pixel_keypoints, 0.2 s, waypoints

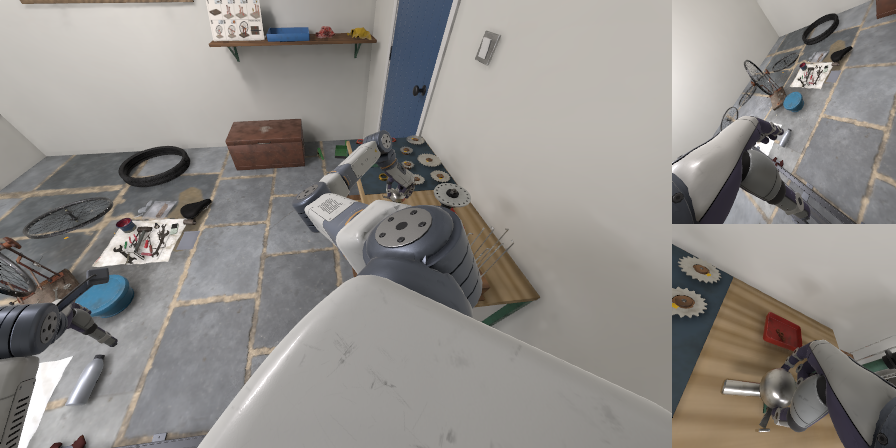R 236 -112 845, 0 66 75, 96 20 -18, 33, tips 7 15 123, 17 79 125, 7 45 63, -10 43 56, -22 41 51. L -526 227 491, 0 66 75, 88 36 -32, 96, tips 15 12 123, 21 -106 124, 4 -106 125, -13 -107 122, -28 -104 102. Base. Head -61 49. Camera 662, 0 -66 -75

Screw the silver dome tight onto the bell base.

R568414499556453497566455504t515526496i500474495m500499500r500500500l501499500 L207621499 B500500500 E500500
